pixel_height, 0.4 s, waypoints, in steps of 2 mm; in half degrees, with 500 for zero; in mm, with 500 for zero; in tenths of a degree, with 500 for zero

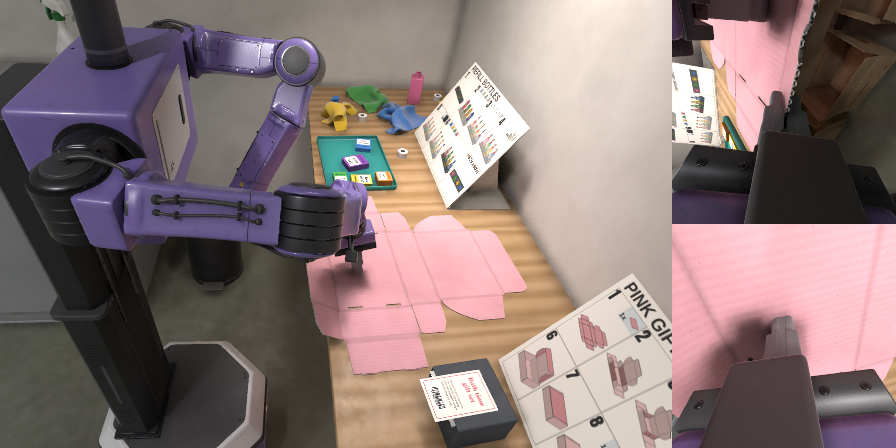R 106 765 718, 21 98 4, 96 -21 17, 0. L -7 755 777, 81 57 13, -56 82 -9, 7. Base. Camera 1632, 5 66 75, 100 -7 0

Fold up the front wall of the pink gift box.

R363260444500501501500 L310242439500499501493 B500500500
